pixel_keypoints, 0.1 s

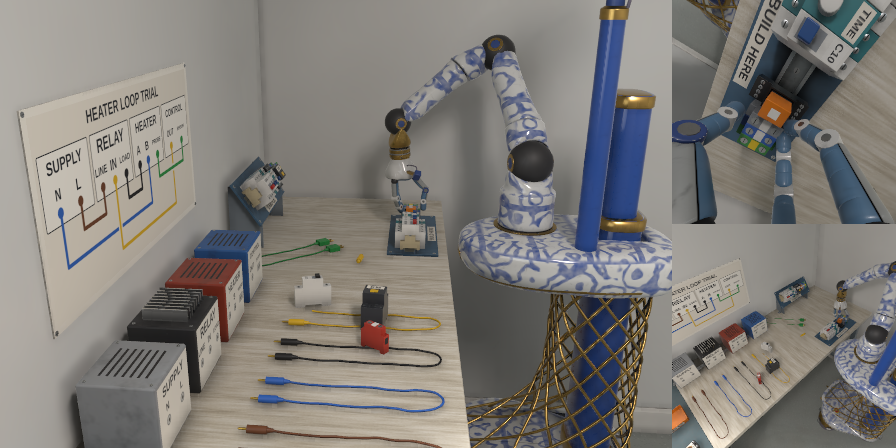R 195 -49 1945, 9 94 33, -99 5 11, 33, tips 0 -57 147, 8 3 148, -7 3 148. Base. Camera 647, -1 -95 -32

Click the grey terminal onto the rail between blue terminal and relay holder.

R561408491575467490553469491t500500500i500499499m500498499
